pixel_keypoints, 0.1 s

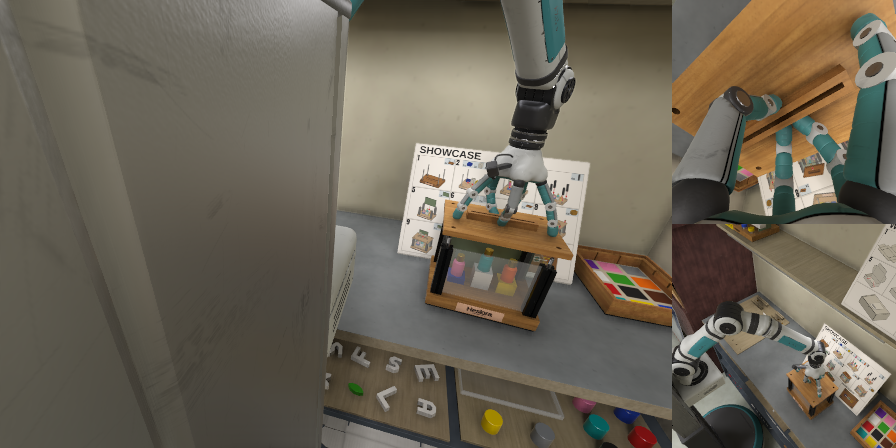R 352 -16 664, -6 89 46, 32 -42 85, 17, tips 0 -17 146, 89 -29 145, 10 13 146, -10 13 146, -89 -29 145. Base. Camera 486, 6 -89 -46

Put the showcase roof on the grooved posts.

R680405501663491511662484491t500527481i500500500m506479491r495479491l500500500
